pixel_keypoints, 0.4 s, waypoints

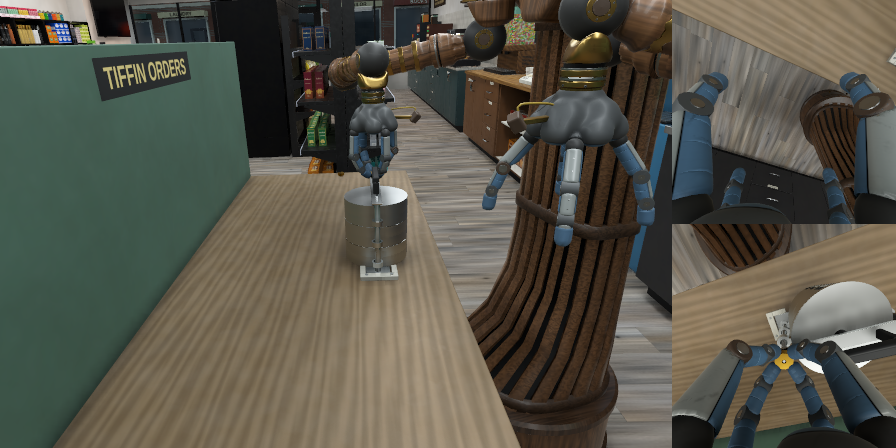R 103 -144 1217, 5 92 38, -90 21 -39, 21, tips 0 -20 179, 20 1 179, 1 21 178, -20 0 178. L 356 -26 708, 5 92 38, -91 -12 40, 195, tips 0 110 179, 110 0 179, 0 -110 179, -110 0 179. Base. Camera 537, -5 -93 -38

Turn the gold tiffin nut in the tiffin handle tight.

R536353500544416501528421499t500498500i502500500m500502500r498500500 L735360500653464502804485498 B500500500
